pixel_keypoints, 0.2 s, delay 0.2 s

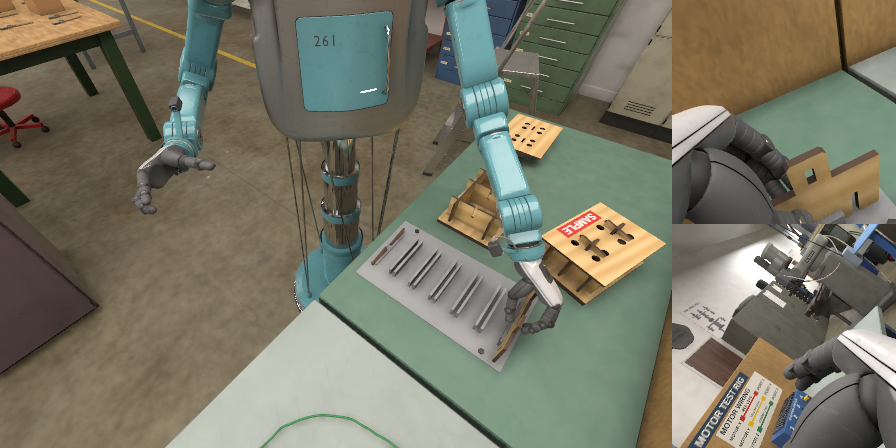R -265 -68 554, 73 37 -57, -66 59 -46, 96, tips 15 -12 123, 21 106 124, 4 106 125. L 373 200 668, -25 84 48, -75 -48 45, 17, tips 15 -31 124, 21 -63 125, 4 -63 125. Base. Camera 1587, -2 -67 -74

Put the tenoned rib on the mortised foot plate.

R315410500 L713579504673640501687653506t500496500i500505500m500505500 B500500500
